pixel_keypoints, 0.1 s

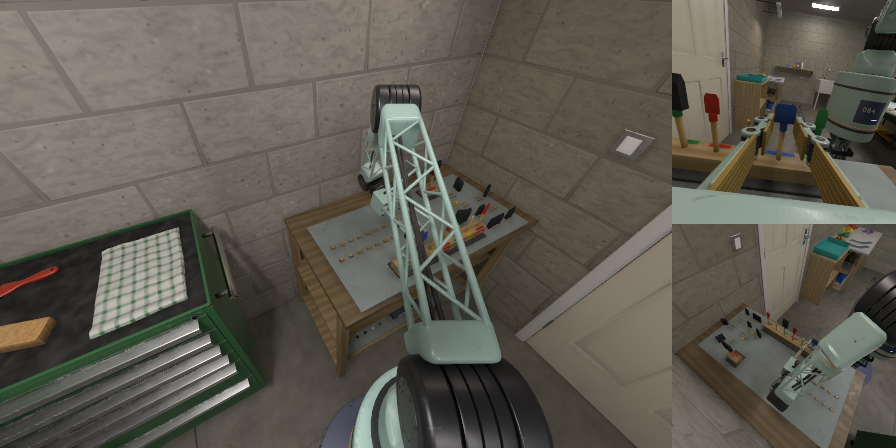R 314 43 965, 48 72 -51, -87 34 -35, 39. Base. Camera 860, 0 -72 -70

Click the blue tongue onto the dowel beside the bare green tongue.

R562482497585511495576518499 B500500500
